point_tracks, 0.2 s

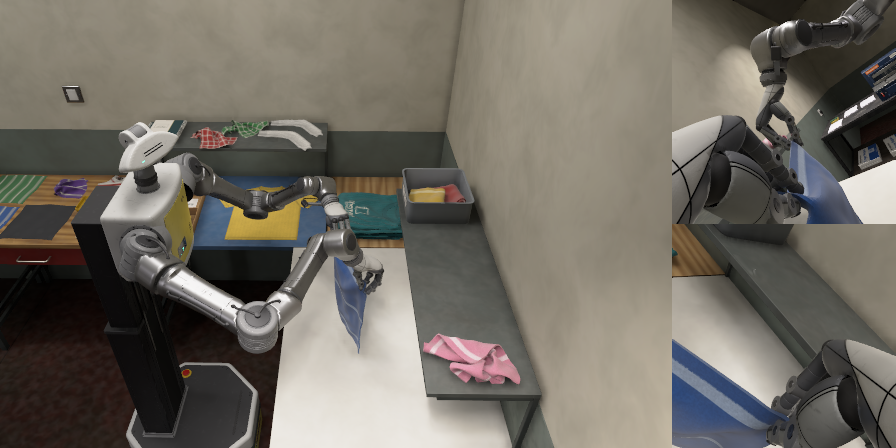R 92 196 1632, -9 81 58, 94 -13 33, 0, tips 17 41 135, 26 54 136, 4 53 136, -11 51 132. L 14 68 1798, 21 98 7, -30 0 95, 0, tips 18 -45 134, 28 -58 137, 7 -58 136, -11 -54 129. Base. Camera 1485, 0 -80 -61
0: (368.6, 255.6, 1.563)
1: (361.0, 285.4, 1.629)
2: (366.8, 284.4, 1.636)
3: (0.017, 0.041, 0.135)
4: (0.026, 0.054, 0.136)
5: (0.004, 0.053, 0.136)
6: (-0.011, 0.051, 0.132)
10: (331.9, 208.8, 1.790)
11: (338.3, 242.3, 1.807)
12: (340.0, 242.5, 1.788)
13: (0.018, -0.045, 0.134)
14: (0.028, -0.058, 0.137)
15: (0.007, -0.058, 0.136)
16: (-0.011, -0.054, 0.129)
base: (0.000, 0.000, 0.000)

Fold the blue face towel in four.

0: (368.6, 259.9, 1.574)
1: (361.1, 289.4, 1.640)
2: (366.9, 288.3, 1.646)
3: (0.021, 0.076, 0.118)
4: (0.020, 0.034, 0.126)
5: (0.005, 0.042, 0.130)
6: (-0.011, 0.052, 0.131)
10: (332.2, 212.6, 1.800)
11: (338.5, 245.8, 1.818)
12: (340.3, 246.1, 1.799)
13: (0.022, -0.077, 0.118)
14: (0.020, -0.037, 0.127)
15: (0.005, -0.048, 0.130)
